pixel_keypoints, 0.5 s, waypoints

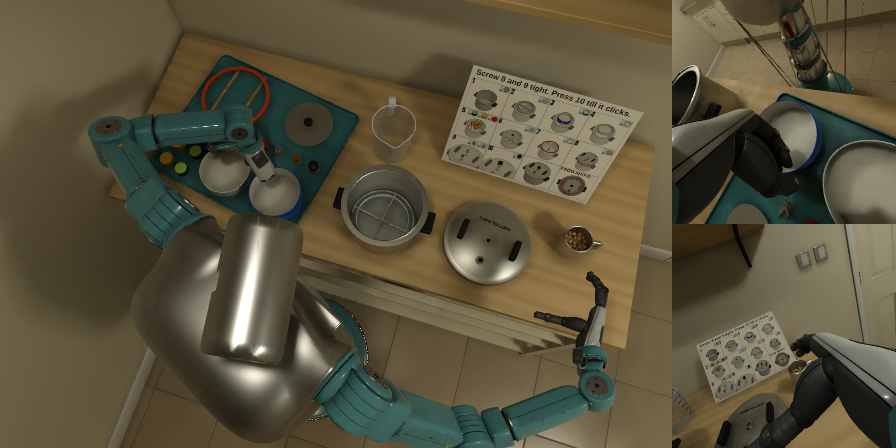R 512 157 1159, -48 -58 65, 82 -56 10, 96, tips 15 -30 113, 21 123 113, 4 123 114. L -214 -146 1410, -20 1 98, -64 -76 -12, 4, tips 14 -16 124, 20 -33 103, 5 -35 100. Base. Camera 1395, -5 -30 -95

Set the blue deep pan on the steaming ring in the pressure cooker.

Rt500500500i500500500m500500500 L430430554424430549432442550t500499500i499500501m500500500 B500500500
